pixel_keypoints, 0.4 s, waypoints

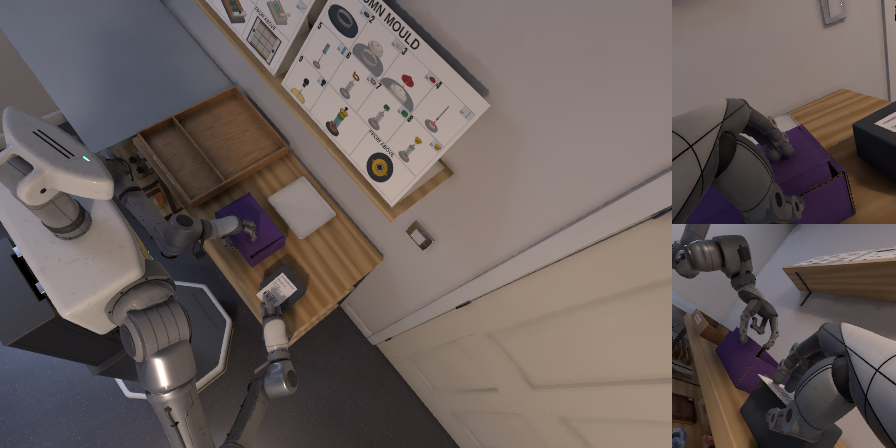R -222 281 1297, -25 -37 89, 1 -93 -38, 28, tips 15 29 134, 26 73 135, 7 73 135, -11 43 71. L -308 59 1350, 24 47 85, -81 58 -9, 47, tips 13 -18 134, 26 -79 135, 7 -83 135, -11 -44 65. Base. Camera 1400, 19 -40 -90

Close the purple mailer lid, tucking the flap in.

R437659503433633502432618504t500500500i500500500m500500500r500500500 L390500517396540509416519514t499507500i500490500m499491501r500501505 B500500500
